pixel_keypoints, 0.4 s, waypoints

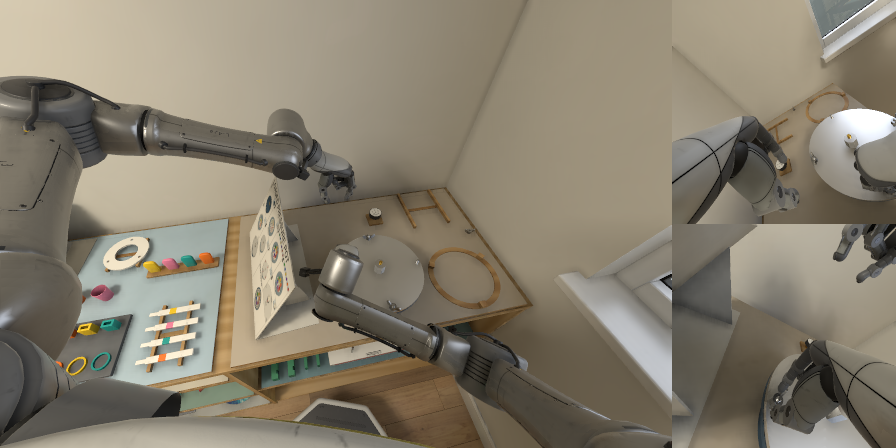R 14 145 744, 0 65 76, 16 -75 64, 10, tips 15 31 134, 19 67 135, 7 48 69, -11 46 62. L 4 -73 689, 0 65 76, -93 27 -23, 24, tips 14 -23 135, 17 -79 136, 7 -47 80, -11 -44 71. Base. Camera 1628, 0 -65 -76

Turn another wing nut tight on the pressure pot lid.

R504536500503575505505566496t500506498i499497499m500499505r500499504 L501405500494461501506457499t500500500i500500500m500500500r500500500 B500500500
